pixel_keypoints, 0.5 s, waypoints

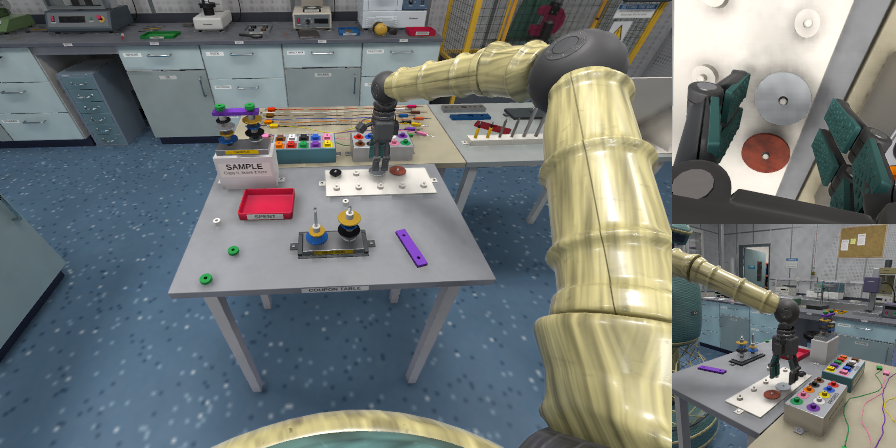R 140 -212 1006, 0 73 69, -5 -69 72, 67. Camera 594, 0 -73 -68

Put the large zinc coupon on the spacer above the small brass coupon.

R544365519
